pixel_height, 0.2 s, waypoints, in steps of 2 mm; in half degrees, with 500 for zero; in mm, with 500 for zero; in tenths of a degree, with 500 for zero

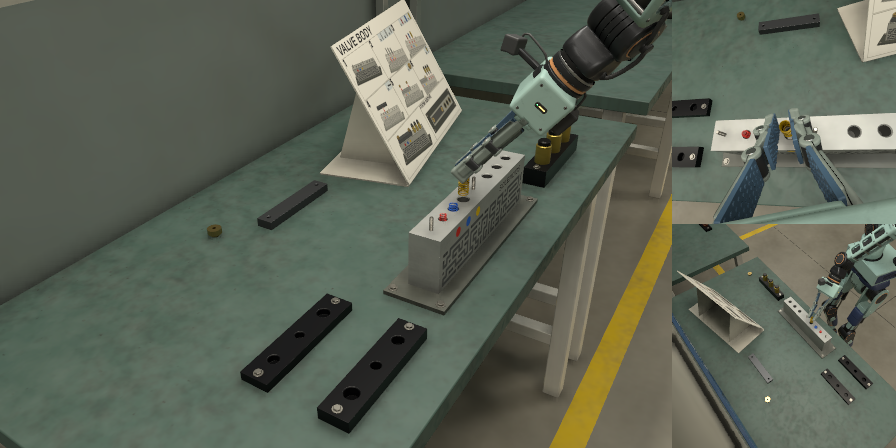R 175 413 858, -60 76 25, 38 -1 92, 16. Base. Camera 1410, -3 51 86, 100 5 0

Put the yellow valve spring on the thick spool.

R468164498500500500494 B500500500
